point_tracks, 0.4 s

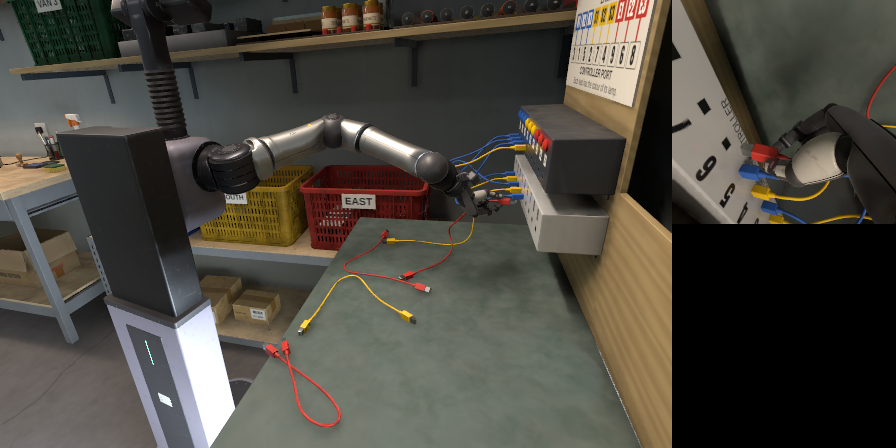R 394 -55 933, 97 -12 19, 3 90 43, 2, tips 11 30 105, 14 51 106, 6 38 54, -8 35 48. Base. Camera 521, -7 -92 -39
0: (452.1, 205.8, 0.910)
1: (498.2, 196.1, 0.928)
2: (496.7, 204.4, 0.937)
3: (0.011, 0.030, 0.105)
4: (0.014, 0.051, 0.106)
5: (0.006, 0.038, 0.054)
6: (-0.008, 0.035, 0.048)
base: (0.000, 0.000, 0.000)

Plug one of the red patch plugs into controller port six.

0: (452.1, 205.8, 0.910)
1: (498.1, 196.4, 0.928)
2: (496.8, 204.1, 0.937)
3: (0.012, 0.035, 0.103)
4: (0.014, 0.044, 0.104)
5: (0.005, 0.037, 0.056)
6: (-0.008, 0.034, 0.050)
